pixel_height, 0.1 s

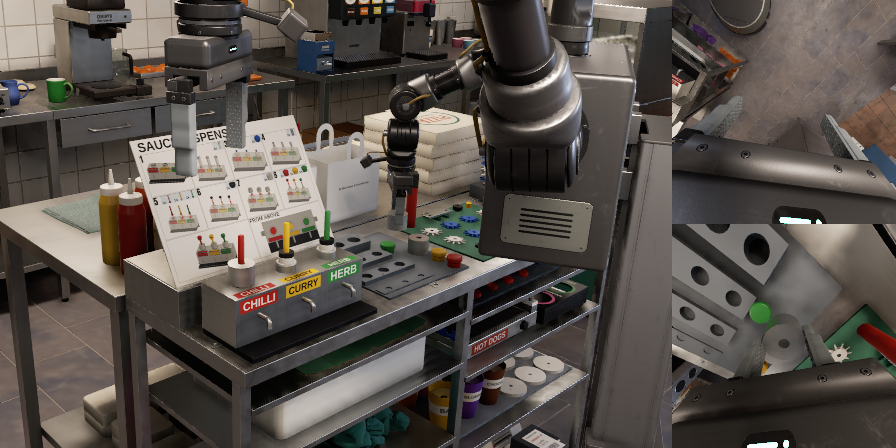R 174 661 1881, 0 100 1, -7 -1 100, 51. L -123 223 826, 0 100 0, -30 0 -95, 110. Base. Camera 746, 1 34 94, 100 -3 0

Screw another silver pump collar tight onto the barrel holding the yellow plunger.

R387208119499495500495 L211149523500500500500 B500500500
